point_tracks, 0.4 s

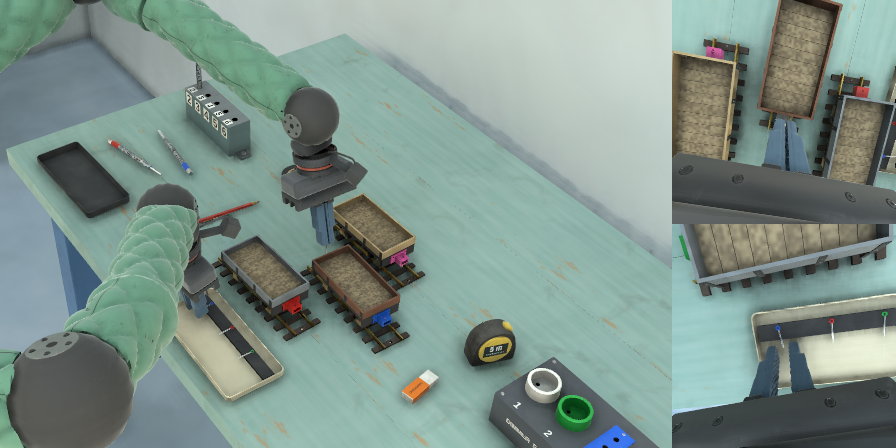R -218 126 1545, 9 67 74, 65 52 -55, 14. L -18 19 1598, 10 87 48, -82 34 -46, 1. Camera 1144, 5 -75 -66
0: (179.3, 254.1, 1.456)
1: (188.7, 297.9, 1.554)
2: (201.2, 310.1, 1.536)
10: (315.8, 167.9, 1.540)
11: (318.6, 237.3, 1.593)
12: (329.4, 232.7, 1.602)

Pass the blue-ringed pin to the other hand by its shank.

0: (179.7, 257.6, 1.461)
1: (189.0, 300.9, 1.559)
2: (201.5, 313.2, 1.540)
10: (316.0, 172.6, 1.546)
11: (319.0, 241.4, 1.599)
12: (329.3, 237.0, 1.608)
